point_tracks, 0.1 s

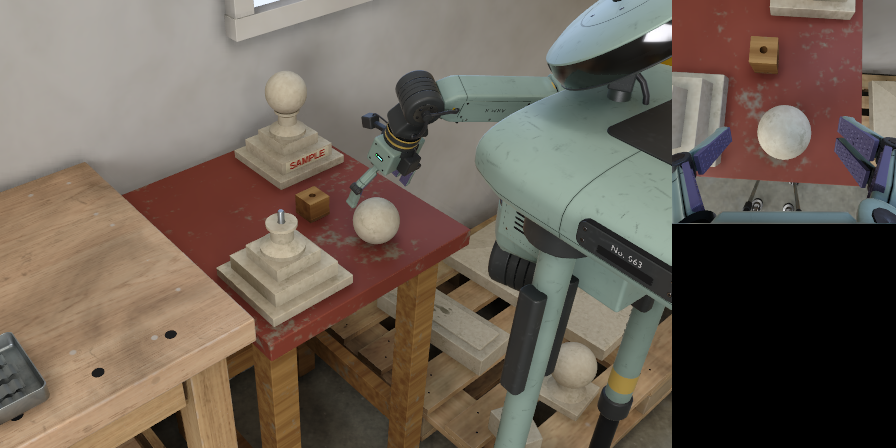R 76 -63 1394, -25 59 77, 73 -41 55, 119. Base. Camera 889, 0 -80 -60
0: (394.7, 148.0, 1.302)
1: (348.6, 204.3, 1.356)
2: (399.7, 176.2, 1.433)
base: (0.000, 0.000, 0.000)

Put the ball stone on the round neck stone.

0: (394.0, 159.7, 1.318)
1: (350.2, 214.0, 1.374)
2: (397.5, 187.4, 1.446)
